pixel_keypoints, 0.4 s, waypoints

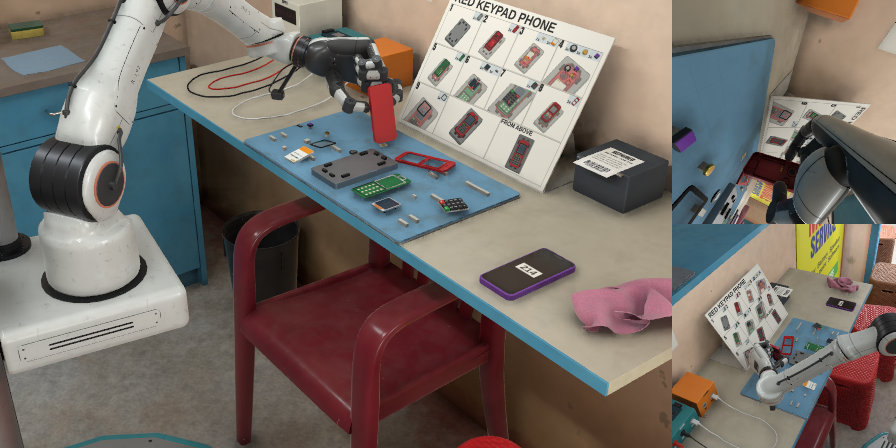R 90 -234 1836, 48 67 -57, 86 -25 44, 25, tips 24 36 155, 23 100 157, 9 64 89, -14 61 79, -31 59 72. Base. Camera 791, -2 -87 -49

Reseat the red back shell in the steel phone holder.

R516269495538326499551323496t500505499i500495498m500500500r499500500l501499500 B500500500
